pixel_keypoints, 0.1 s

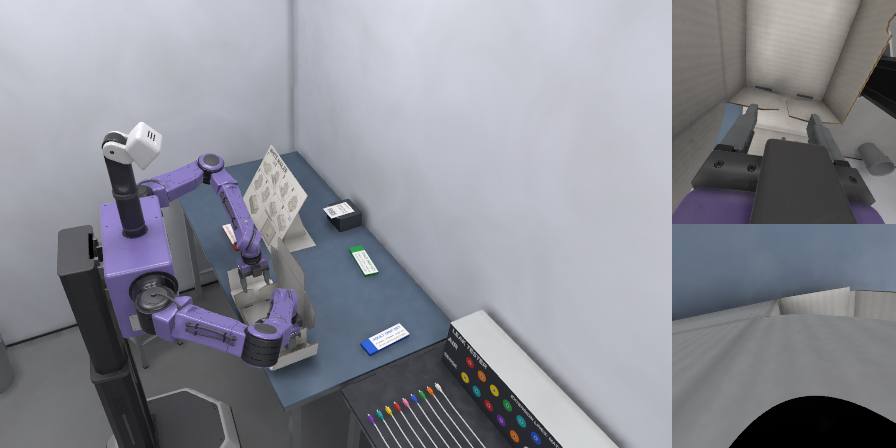R -150 397 1760, 5 76 65, 45 56 -69, 7. L -284 214 1874, 1 77 63, -89 30 -35, 72. Base. Camera 2222, 4 -79 -61

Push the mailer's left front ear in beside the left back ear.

R450643502454675499456680503 L419553506407598502434585506 B500500500
